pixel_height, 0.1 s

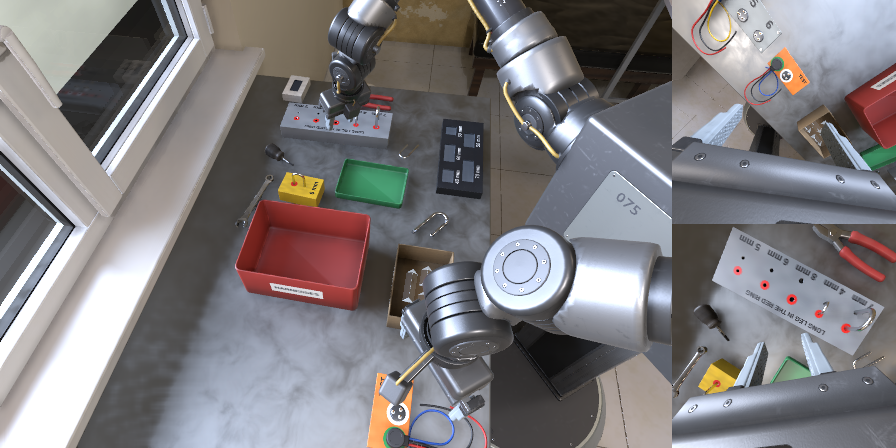R -17 731 805, -15 95 27, 87 0 49, 48. L 109 588 154, 0 100 0, -45 0 90, 110. Camera 846, -3 83 56, 100 4 0

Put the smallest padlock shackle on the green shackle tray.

R344116113506482504500 L431369258500500500500
